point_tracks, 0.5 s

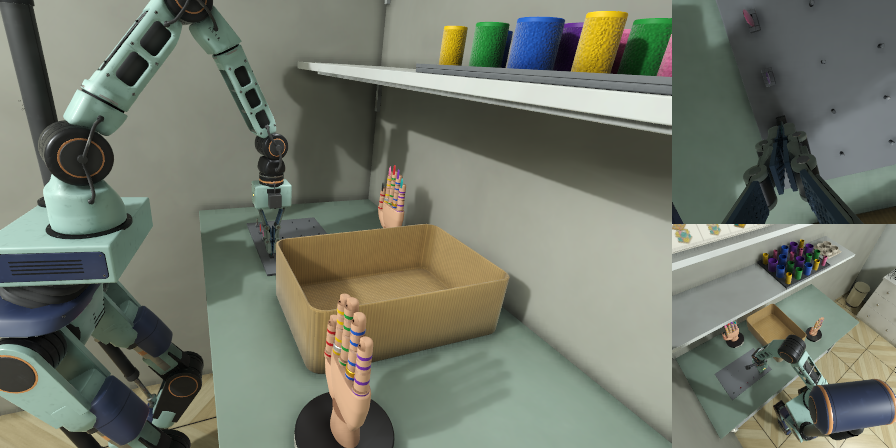R -179 60 1076, -6 92 38, 93 -8 35, 1. Base. Camera 531, 6 -92 -39
0: (270.6, 204.0, 1.030)
1: (266.9, 244.9, 1.072)
2: (274.5, 244.1, 1.080)
base: (0.000, 0.000, 0.000)

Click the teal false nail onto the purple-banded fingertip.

0: (270.6, 198.6, 1.023)
1: (267.1, 240.0, 1.065)
2: (274.3, 239.3, 1.072)
